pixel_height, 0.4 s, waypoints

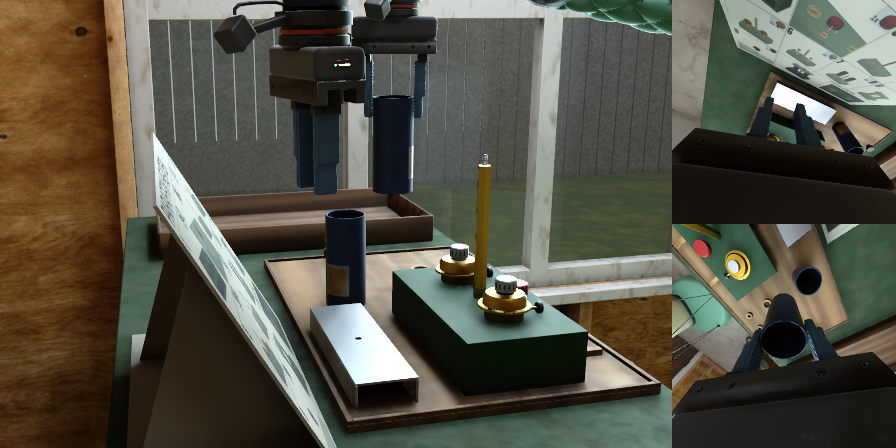R 77 107 1068, 0 100 1, -99 0 10, 56. L -19 137 721, 0 100 1, -44 0 90, 29. Camera 388, 0 24 97, 100 1 0

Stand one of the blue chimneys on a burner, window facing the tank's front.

R441118275500474499494 L316176252
